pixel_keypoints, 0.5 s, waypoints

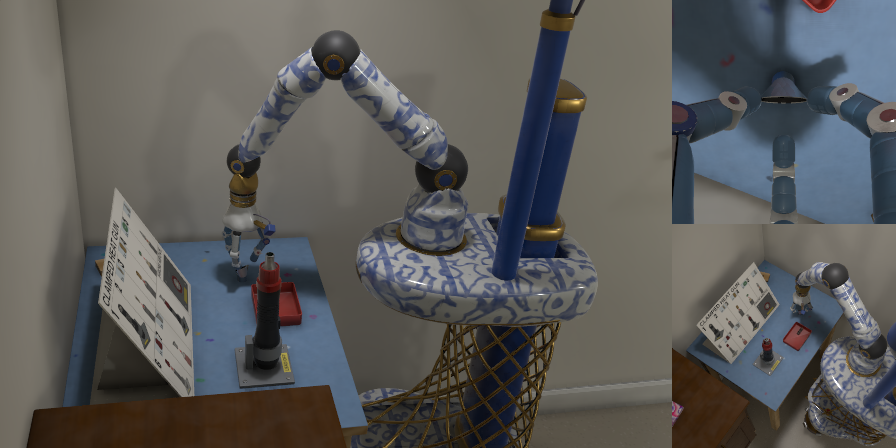R -222 79 1782, -8 87 49, -95 9 -31, 38, tips 0 -27 147, 24 14 147, -24 13 147. Base. Camera 1026, 7 -87 -49

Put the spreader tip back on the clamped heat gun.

R407508513419570513392574512t500500500i500500500m500501500
